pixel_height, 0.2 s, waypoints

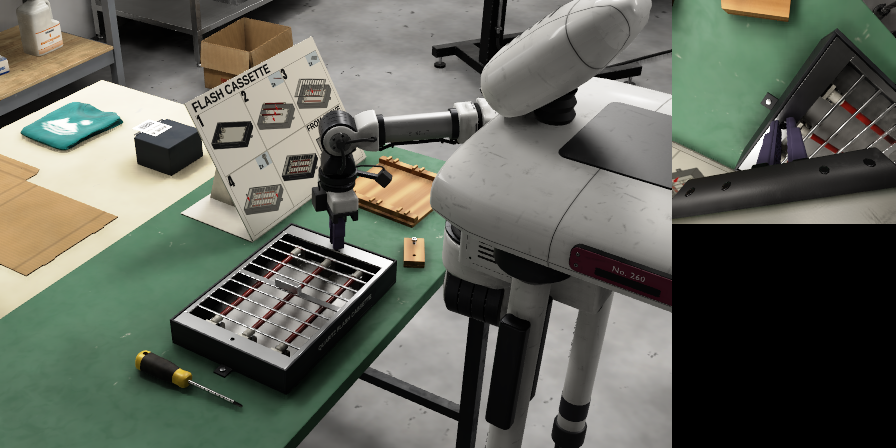R 4 957 1425, -1 100 0, 27 0 -96, 9. Base. Camera 1020, 0 54 84, 100 0 0

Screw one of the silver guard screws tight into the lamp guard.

R336239064500554500491 B500500500
